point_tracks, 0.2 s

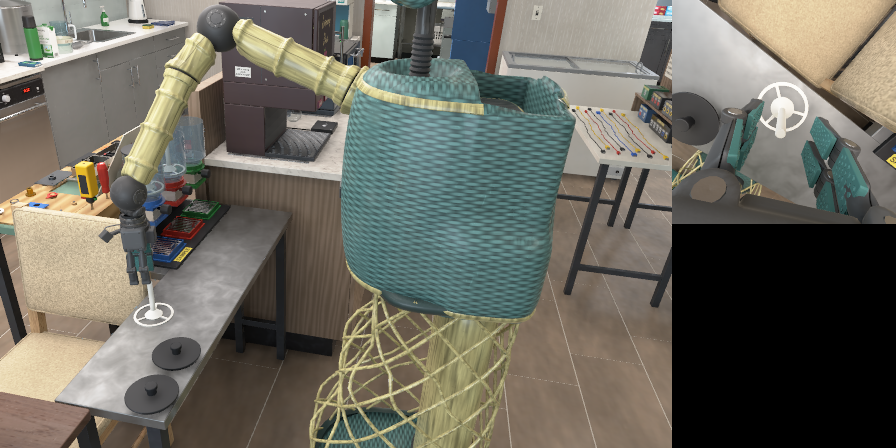R -518 127 1445, -3 89 46, -16 -46 87, 56. Base. Camera 952, 4 -88 -46
0: (134.5, 231.2, 1.389)
1: (138.6, 278.6, 1.412)
2: (143.0, 263.3, 1.478)
base: (0.000, 0.000, 0.000)

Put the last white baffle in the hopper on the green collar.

0: (135.5, 238.1, 1.399)
1: (140.4, 282.0, 1.434)
2: (143.1, 272.3, 1.475)
